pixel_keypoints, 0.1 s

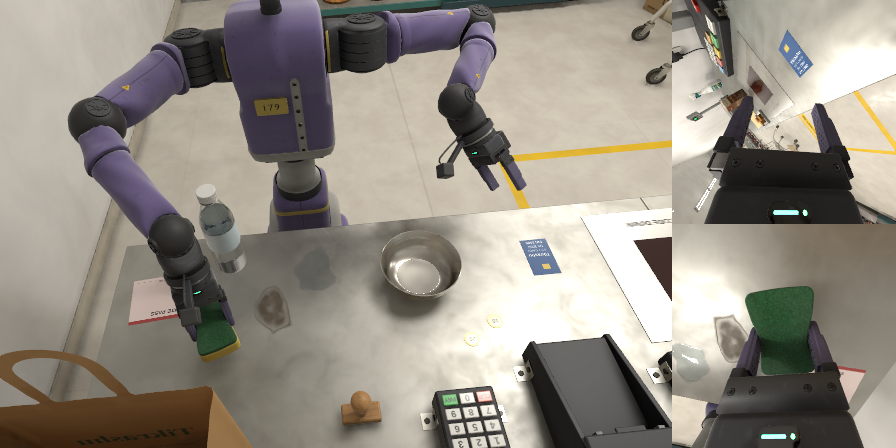R -207 170 771, 20 85 48, -90 35 -25, 51. L 315 -76 861, 57 79 22, -28 -7 96, 68. Camera 766, -5 -64 -76

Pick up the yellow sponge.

R385540487426619487387641491 L635358500
